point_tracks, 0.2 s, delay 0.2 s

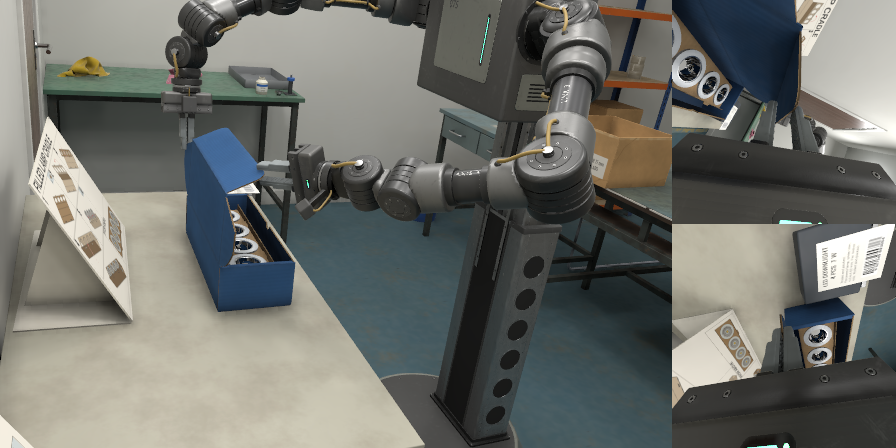R -352 -188 1495, -5 97 22, 93 -3 38, 2. L -130 -94 1178, -87 -12 48, -14 -88 -46, 20. Base. Camera 633, 11 -92 -38
0: (185.7, 91.4, 1.468)
1: (180.8, 143.3, 1.491)
2: (190.4, 143.4, 1.499)
10: (320.5, 177.9, 1.120)
11: (263.2, 162.6, 1.169)
12: (267.2, 182.2, 1.187)
base: (0.000, 0.000, 0.000)

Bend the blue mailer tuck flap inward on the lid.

0: (185.6, 91.4, 1.468)
1: (181.5, 143.3, 1.491)
2: (190.1, 143.3, 1.499)
10: (341.3, 153.7, 1.037)
11: (286.6, 143.9, 1.111)
12: (294.4, 173.3, 1.125)
